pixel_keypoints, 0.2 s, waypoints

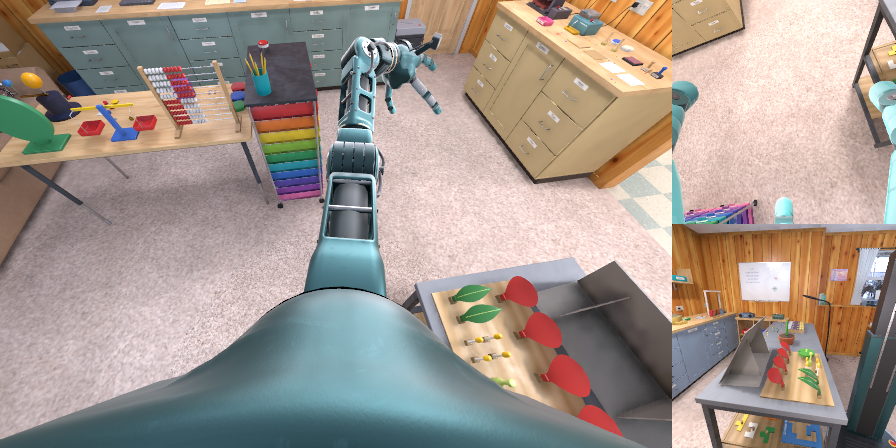R 232 -359 680, 66 23 71, -40 92 7, 148, tips 0 -84 153, 73 42 153, -73 42 153. Base. Camera 819, 0 -53 -85

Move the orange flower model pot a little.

R562262495595264495570349496t500500500 B506500451
